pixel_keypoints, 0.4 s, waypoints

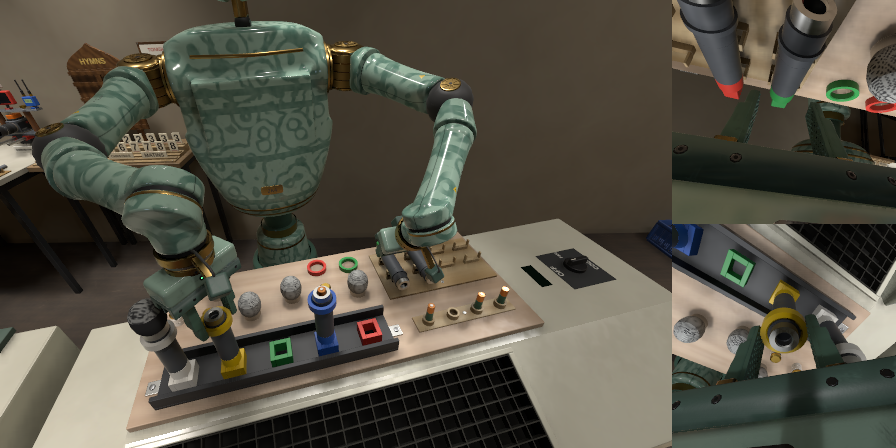R -187 147 467, 4 82 58, -53 51 -68, 45. L 130 59 694, -12 31 94, -97 17 -17, 51. Base. Camera 523, -4 -82 -58

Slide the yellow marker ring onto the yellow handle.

R356558507394624499366663514 L573515500 B500500500
